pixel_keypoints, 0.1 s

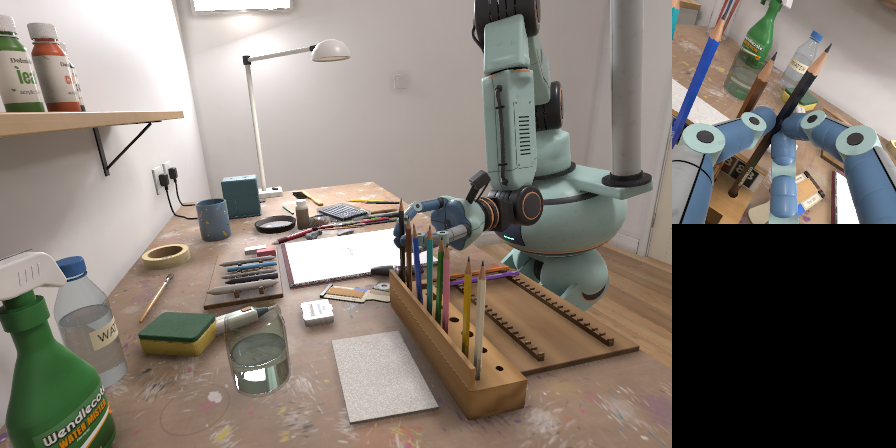R 106 20 587, -88 22 -41, -46 -22 86, 4, tips 0 -15 150, 7 3 146, -6 3 146. Base. Camera 328, -7 -95 -30

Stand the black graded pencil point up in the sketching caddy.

R623497502570524506563520499t500509496i494494496m507493495 B500500500
